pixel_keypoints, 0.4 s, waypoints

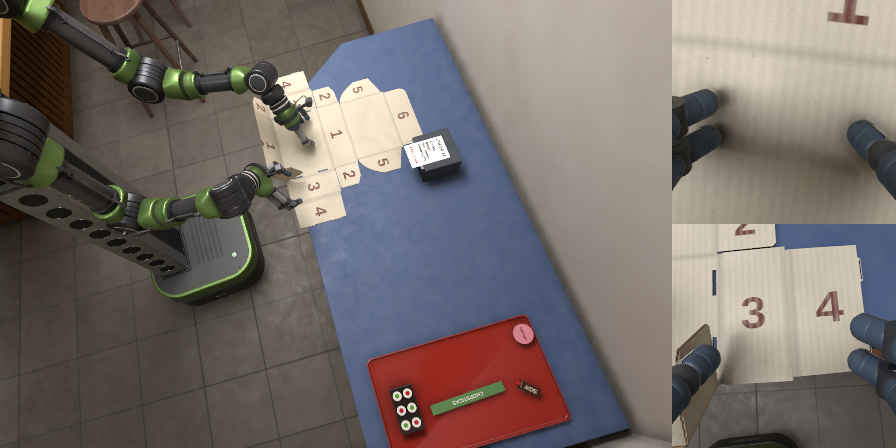R -126 -101 1144, 62 10 78, 27 90 -33, 76, tips 0 -47 145, 12 46 147, -12 46 147. L -93 -301 1312, 41 18 89, 28 91 -31, 75, tips 0 47 145, 12 -46 147, -12 -45 146. Base. Camera 1137, -9 -34 -93

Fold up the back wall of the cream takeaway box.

R410480549445473530448512526t500500500i500500500m500500500 L452342513474384513467344513t500508500i500499500m500498501 B500500500
